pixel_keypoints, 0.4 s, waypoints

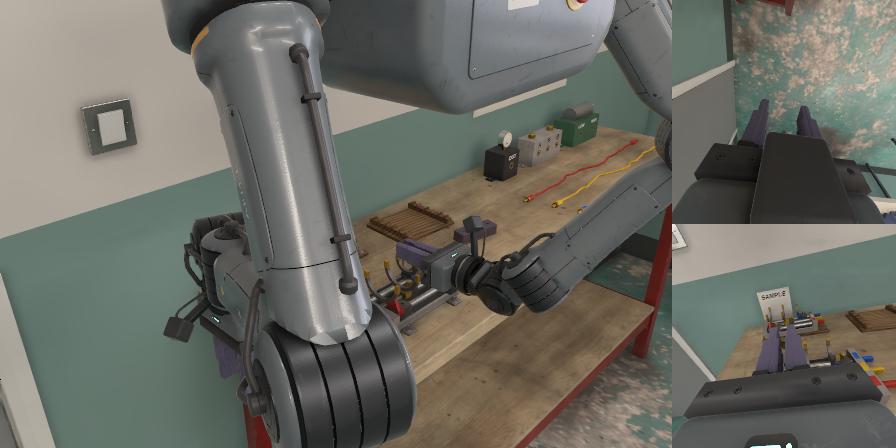R 130 47 1108, -69 -27 67, 73 -32 61, 11. L -132 209 828, 3 89 45, 69 31 -65, 42. Base. Camera 692, -3 -90 -44

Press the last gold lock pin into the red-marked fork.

R620608522565577524572570518 L395616500 B500500500
